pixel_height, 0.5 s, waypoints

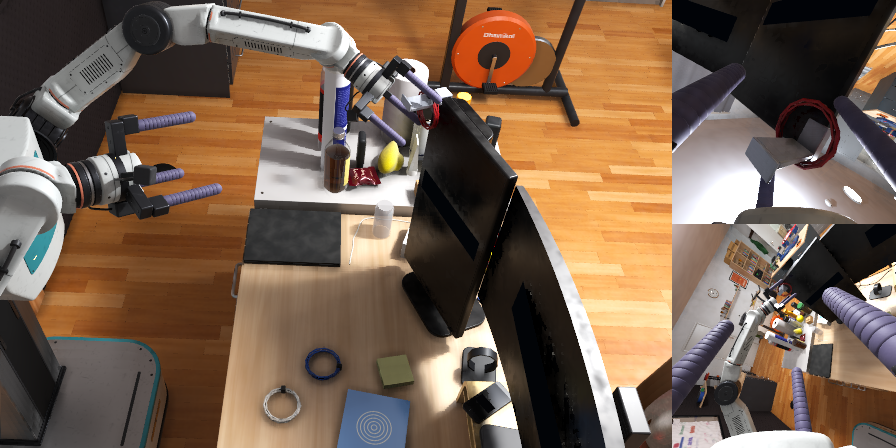R -184 679 753, 77 23 59, 59 12 -80, 116. L 223 871 1122, 78 41 -47, 14 62 77, 116. Camera 1426, 4 73 68, 100 -5 0

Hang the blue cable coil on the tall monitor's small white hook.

R192160747500500500500 L388107569
